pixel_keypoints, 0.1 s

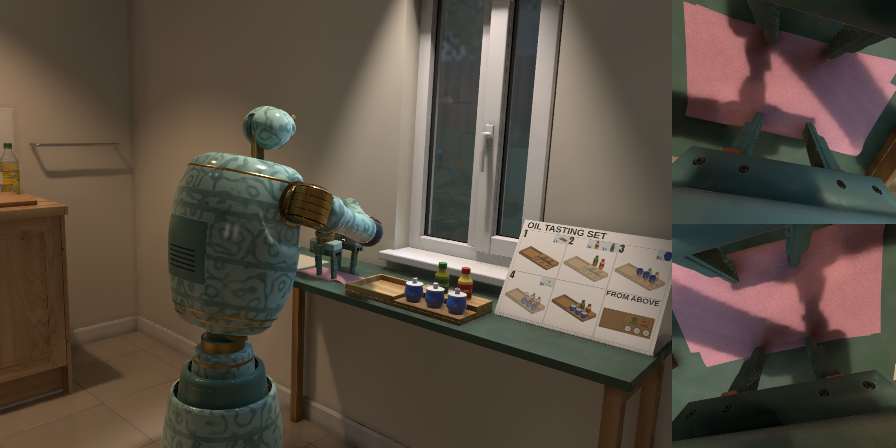R 33 161 2103, -9 99 10, -76 -14 64, 56. L -33 171 2025, 2 97 24, 75 14 -64, 56. Base. Camera 1314, 3 -98 -17

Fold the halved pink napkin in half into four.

R511518500516570500500564500 L489524501498577501482571501 B500500500
